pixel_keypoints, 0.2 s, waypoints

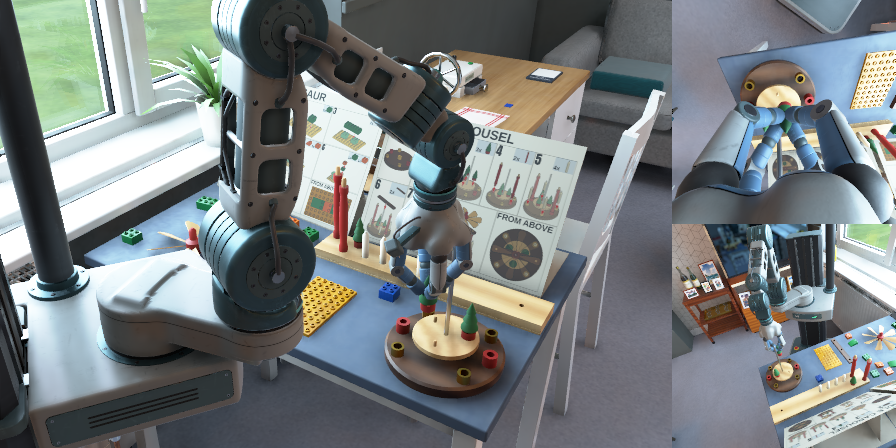R 144 93 1009, 4 80 60, -9 -60 80, 10, tips 0 -12 157, 15 0 157, 0 17 157, -14 0 156. Base. Camera 757, 0 -87 -50

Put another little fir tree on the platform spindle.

R601527521600622524598609516t499510494i486502492m498481490r513502493 B500500500
